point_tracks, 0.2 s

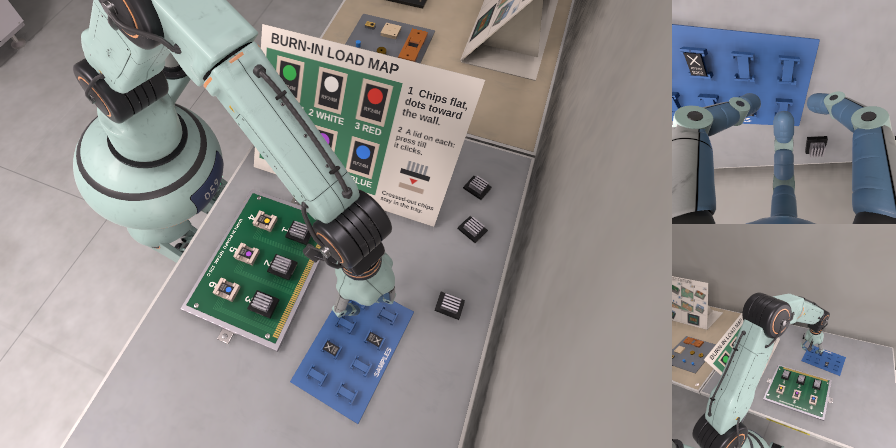R 60 127 743, 16 48 86, 80 -57 17, 35, tips 0 -34 147, 29 17 147, 8 -4 131. Camera 790, -4 -47 -88
0: (362.4, 269.1, 0.640)
1: (357.1, 305.6, 0.738)
2: (382.2, 286.7, 0.748)
3: (0.000, -0.034, 0.147)
4: (0.029, 0.017, 0.147)
5: (0.008, -0.004, 0.131)

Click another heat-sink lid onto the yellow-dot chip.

0: (404.4, 269.8, 0.644)
1: (390.5, 305.5, 0.743)
2: (415.0, 286.6, 0.754)
4: (0.030, 0.017, 0.147)
5: (0.008, -0.005, 0.130)
